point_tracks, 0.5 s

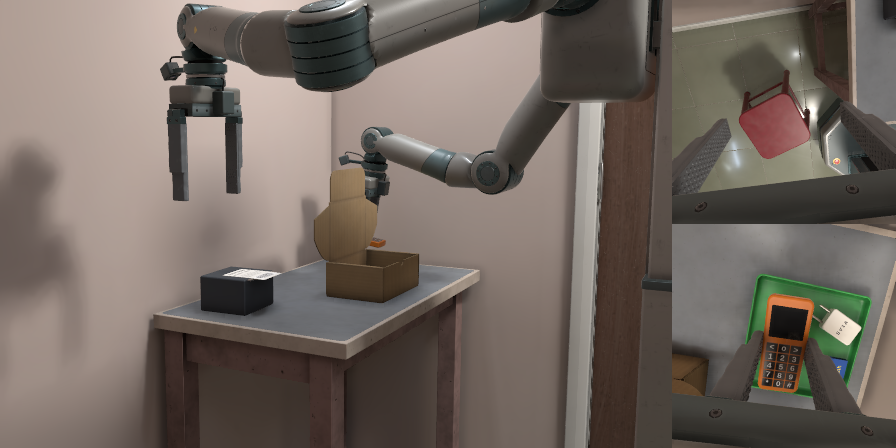R 74 35 2012, -14 97 20, 44 -13 89, 47. L -209 -56 1240, 0 99 13, 47 -12 87, 128. Base. Camera 392, 0 -99 -13
0: (369.4, 192.0, 1.987)
1: (357.6, 238.1, 1.982)
2: (368.0, 234.5, 2.042)
10: (205.6, 114.6, 1.224)
11: (234.0, 185.3, 1.304)
12: (177.9, 192.5, 1.175)
base: (0.000, 0.000, 0.000)

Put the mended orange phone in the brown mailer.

0: (413.6, 183.6, 1.916)
1: (399.5, 230.5, 1.916)
2: (408.5, 227.4, 1.971)
10: (205.7, 114.6, 1.224)
11: (234.1, 185.3, 1.305)
12: (178.0, 192.3, 1.175)
